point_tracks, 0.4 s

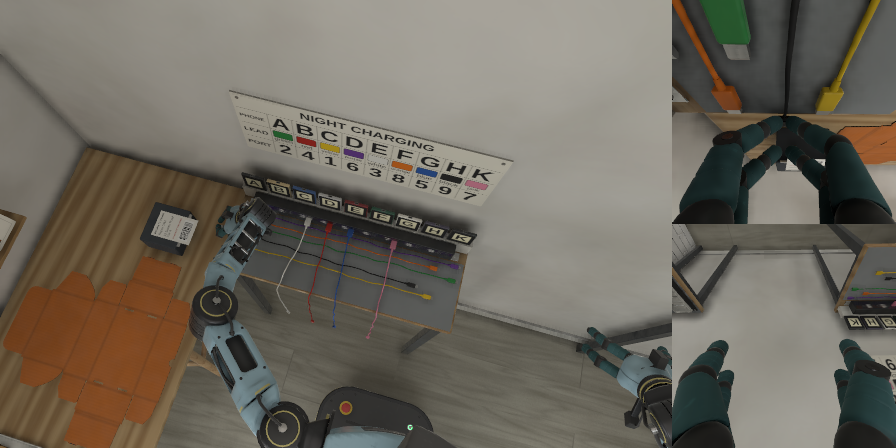R 555 244 970, 16 -24 96, -96 -26 9, 112, tips 19 -66 131, 19 66 131, -19 66 131, -19 -66 131. L -312 6 1432, -55 13 83, -27 91 -32, 2, tips 18 9 132, 19 -9 131, -19 -10 131, -19 10 131. Base. Camera 2227, 0 -33 -94
0: (650.8, 383.7, 0.855)
1: (658.3, 359.2, 0.964)
2: (588.9, 339.9, 0.976)
3: (0.019, -0.066, 0.131)
4: (0.019, 0.066, 0.131)
5: (-0.019, 0.066, 0.131)
6: (-0.019, -0.066, 0.131)
10: (241.8, 219.4, 1.333)
11: (223.8, 228.6, 1.428)
12: (226.4, 221.5, 1.435)
13: (0.018, 0.009, 0.132)
14: (0.019, -0.009, 0.131)
15: (-0.019, -0.010, 0.131)
16: (-0.019, 0.010, 0.131)
base: (0.000, 0.000, 0.000)

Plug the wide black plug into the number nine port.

10: (241.2, 219.4, 1.332)
11: (221.6, 232.6, 1.424)
12: (227.3, 217.3, 1.439)
13: (0.018, 0.021, 0.131)
14: (0.019, -0.022, 0.131)
15: (-0.019, -0.022, 0.131)
16: (-0.019, 0.022, 0.131)
